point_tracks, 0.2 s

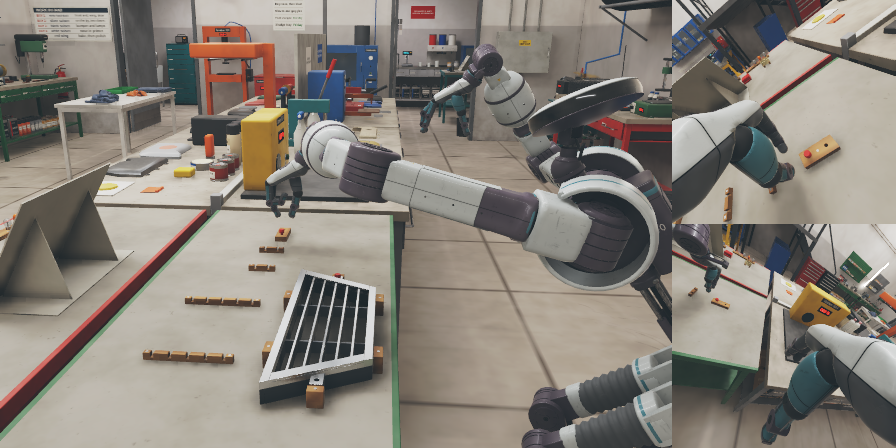R 361 -313 1920, 0 95 31, -91 -13 40, 119, tips 21 -14 152, 30 130 154, 6 130 155. L -156 -38 1760, 2 95 30, 99 2 -12, 10, tips 21 -37 154, 24 -80 155, 9 -54 93. Base. Camera 1489, 0 -95 -31
0: (446.4, 91.1, 1.882)
1: (465.1, 129.6, 1.892)
2: (423.7, 126.7, 1.947)
3: (0.021, -0.014, 0.152)
4: (0.030, 0.130, 0.154)
5: (0.006, 0.130, 0.155)
10: (281.7, 171.8, 1.724)
11: (288.4, 210.7, 1.758)
12: (278.6, 210.5, 1.762)
13: (0.021, -0.037, 0.154)
14: (0.024, -0.080, 0.155)
15: (0.009, -0.054, 0.093)
base: (0.000, 0.000, 0.000)

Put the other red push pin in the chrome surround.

0: (446.4, 91.1, 1.883)
1: (465.0, 129.7, 1.892)
2: (423.7, 126.8, 1.947)
10: (279.1, 176.0, 1.757)
11: (285.2, 214.1, 1.792)
12: (275.6, 213.9, 1.795)
13: (0.022, -0.037, 0.153)
14: (0.023, -0.080, 0.154)
15: (0.009, -0.055, 0.092)
